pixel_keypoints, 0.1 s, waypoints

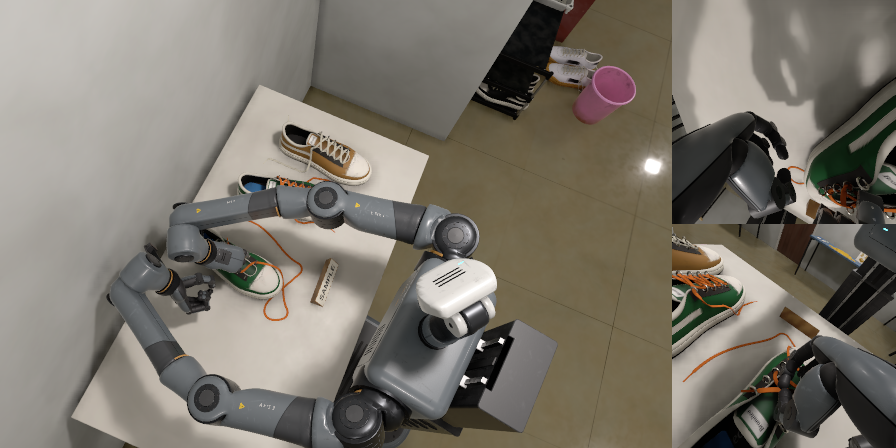R -281 87 1391, -19 14 97, 95 27 14, 0, tips 18 38 108, 24 51 110, 6 45 64, -14 43 56. L -316 170 1348, 82 -8 57, 26 -84 -48, 3, tips 17 -32 107, 25 -60 109, 6 -44 75, -13 -40 67. Base. Camera 1452, 11 -34 -93

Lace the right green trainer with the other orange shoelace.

R390529503389540503397545501t501506497i500494496m500500500r500499501 L333607500379589498378603501t500501500i500500500m500500499r500499500 B500500500
